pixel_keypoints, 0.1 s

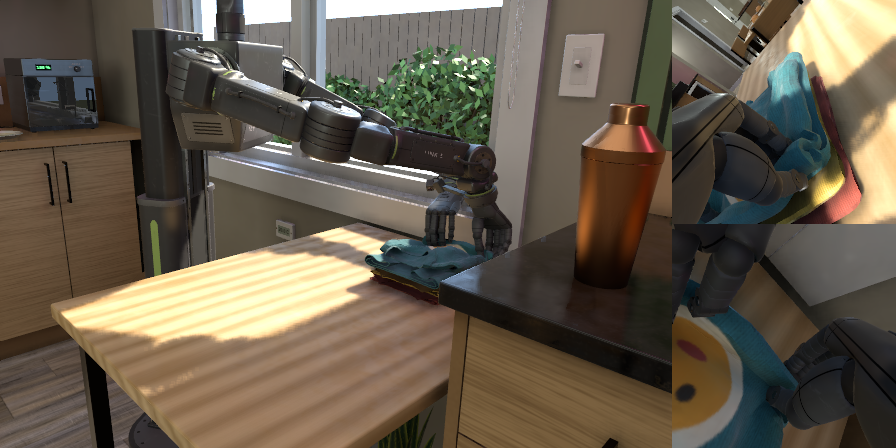R 302 66 1091, -15 99 -6, 75 15 64, 1, tips 15 38 102, 15 52 106, 4 51 106, -11 45 102, -23 46 92. L 219 40 1175, -7 100 4, 57 1 82, 6, tips 14 -30 105, 19 -49 107, 4 -48 106, -11 -46 103, -24 -42 92. Base. Camera 421, 2 -96 -28

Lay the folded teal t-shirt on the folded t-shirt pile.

R652461499640546496650549505t498482502i502509500m499511499r500518501l499517501 L601446501602525507594527495t498513499i499488499m500487499r500483500l499479501 B500500500
